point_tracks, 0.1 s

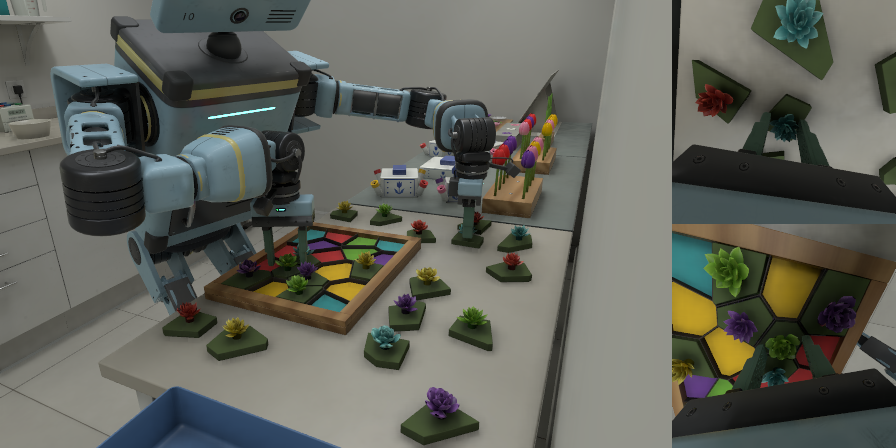R -94 66 928, 4 94 35, -100 2 6, 50. L 293 10 1074, 4 93 36, -29 35 -89, 37. Base. Camera 432, -4 -94 -35
0: (281.4, 197.6, 0.887)
1: (304.4, 257.1, 0.926)
2: (268.1, 257.6, 0.930)
10: (470.5, 175.2, 1.031)
11: (466.6, 232.3, 1.049)
12: (467.9, 223.0, 1.099)
base: (0.000, 0.000, 0.000)

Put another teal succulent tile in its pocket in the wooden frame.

0: (280.9, 190.7, 0.882)
1: (304.0, 250.9, 0.921)
2: (267.5, 251.4, 0.926)
10: (469.8, 163.3, 1.018)
11: (465.9, 221.2, 1.036)
12: (467.2, 212.7, 1.085)
